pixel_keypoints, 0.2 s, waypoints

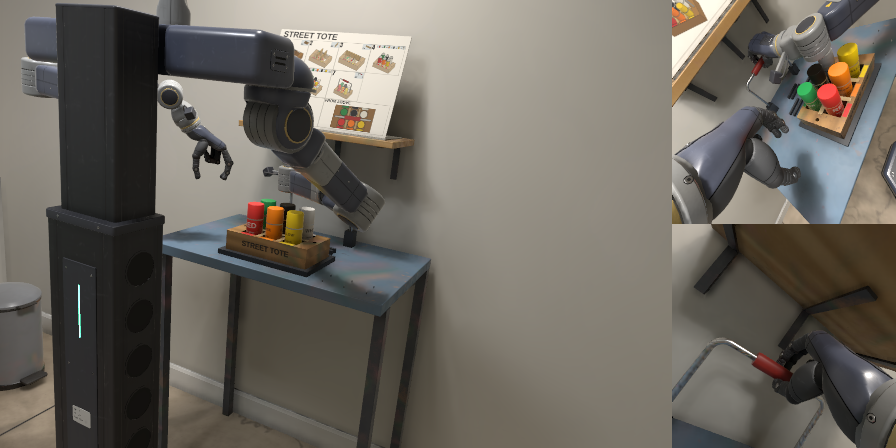R -41 -134 1589, 28 44 86, 34 -88 33, 18, tips 15 30 124, 23 62 125, 6 63 125, -10 40 61, -21 39 55. L -349 -138 1413, -11 96 24, -86 3 -51, 57, tips 15 -11 124, 24 -83 125, 6 -83 125, -10 -40 66, -22 -39 60. Base. Camera 460, 11 -96 -25

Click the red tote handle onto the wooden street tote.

R475382493486418495489409492t504535484i498481493m499484492r500500497l500500499 L377361500360425498389425501t500500500i501500500m500500500r500499499l500500499 B500500500
